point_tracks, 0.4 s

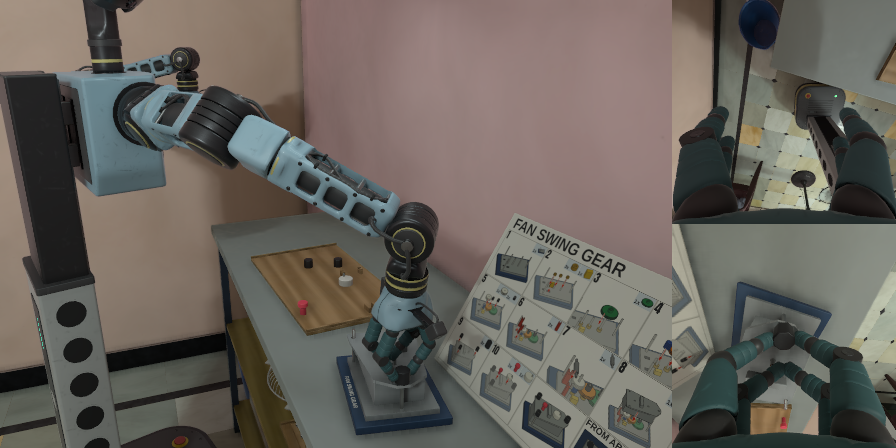R 91 210 834, -5 90 43, -89 16 -43, 16, tips 18 -16 131, 19 16 131, -19 5 127, -19 -5 127. L -425 -258 1629, 1 95 31, 57 25 -78, 112, tips 19 66 131, 19 -66 131, -19 -66 131, -19 66 131. Base. Camera 555, -1 -95 -31
0: (403.4, 294.7, 0.782)
1: (405.1, 358.5, 0.841)
2: (385.1, 364.7, 0.826)
3: (0.018, -0.016, 0.131)
4: (0.019, 0.016, 0.131)
5: (-0.019, 0.005, 0.127)
6: (-0.019, -0.005, 0.127)
10: (187.6, 94.5, 1.591)
11: (200.0, 138.8, 1.577)
12: (183.6, 133.3, 1.680)
13: (0.019, 0.066, 0.131)
14: (0.019, -0.066, 0.131)
15: (-0.019, -0.066, 0.131)
16: (-0.019, 0.066, 0.131)
base: (0.000, 0.000, 0.000)

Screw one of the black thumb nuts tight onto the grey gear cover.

0: (402.9, 294.2, 0.781)
1: (403.6, 359.6, 0.837)
2: (390.7, 361.9, 0.831)
3: (0.019, 0.006, 0.121)
4: (0.020, -0.016, 0.114)
5: (-0.019, -0.012, 0.117)
6: (-0.019, 0.013, 0.116)
10: (187.5, 94.5, 1.591)
11: (199.9, 138.8, 1.577)
12: (183.5, 133.3, 1.680)
